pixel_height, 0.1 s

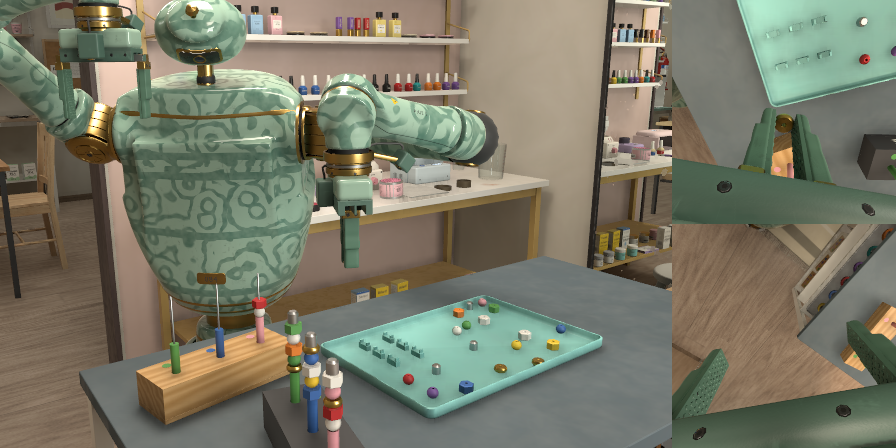R -355 56 1013, 0 100 0, 100 0 -9, 110. L 17 258 885, 1 100 1, 13 1 -99, 16. Base. Camera 410, 0 23 97, 100 1 0

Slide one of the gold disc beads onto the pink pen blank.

R106110354500500500500 L313248171499516501484 B500500500
